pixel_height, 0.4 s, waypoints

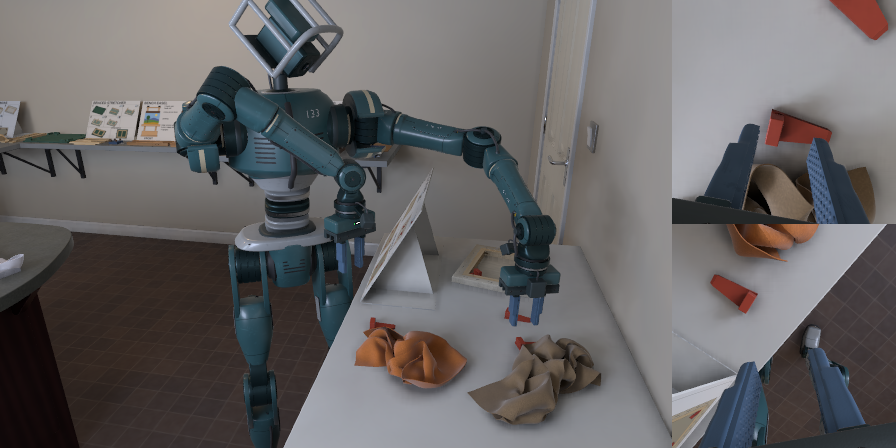R 19 481 1018, 0 100 0, -80 -1 -60, 36. L 392 585 935, 0 100 1, 100 0 5, 36. Base. Camera 649, -1 35 94, 100 3 0

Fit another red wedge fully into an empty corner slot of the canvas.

R366285111500578499500 L524319063500500500500 B500500500
